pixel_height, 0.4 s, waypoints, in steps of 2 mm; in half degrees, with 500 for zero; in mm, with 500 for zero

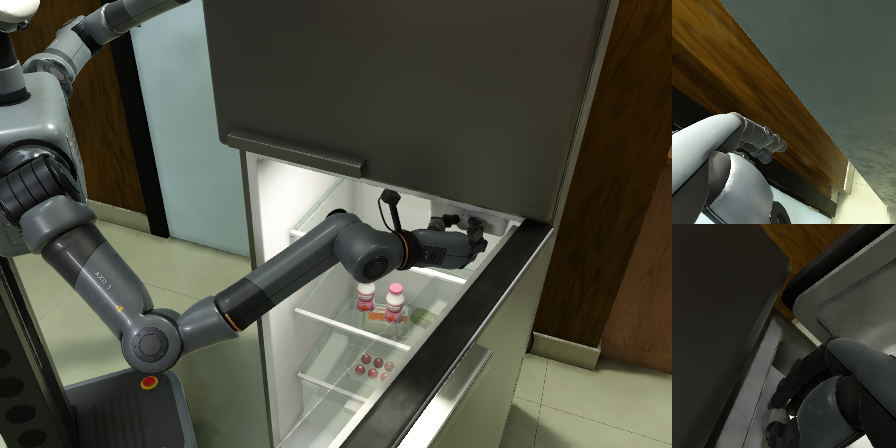R 220 600 855, 41 17 90, 89 15 -43, 14, tips 17 35 122, 25 63 124, 6 67 124, -14 62 121. L -228 505 1488, 0 100 0, -92 0 -38, 96, tips 17 13 122, 29 -106 123, 6 -107 125, -18 -107 121. Camera 1600, 0 58 82, 100 0 0

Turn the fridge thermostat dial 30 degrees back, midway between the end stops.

R459222499489500476496t500503500i500498500m500499500r500500500 L244047547
